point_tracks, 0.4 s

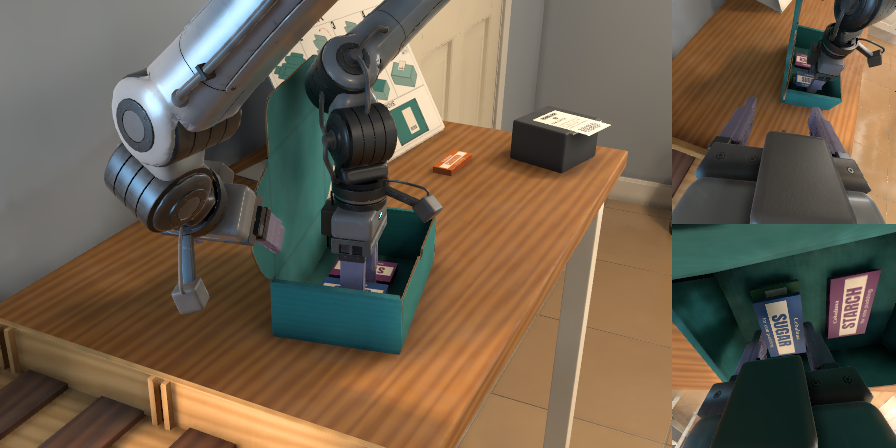R 30 83 1139, 0 90 44, 25 -42 87, 54. L -105 9 942, 20 22 95, 97 11 -23, 76. Base. Camera 1457, 0 -90 -43
0: (359.3, 202.6, 1.087)
1: (351.3, 302.9, 1.107)
2: (364.8, 274.6, 1.172)
10: (195.2, 204.2, 0.828)
11: (278.5, 237.1, 0.931)
12: (192.9, 226.6, 0.953)
base: (0.000, 0.000, 0.000)

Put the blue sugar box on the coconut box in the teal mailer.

0: (359.3, 202.6, 1.087)
1: (350.0, 305.6, 1.101)
2: (365.9, 272.3, 1.177)
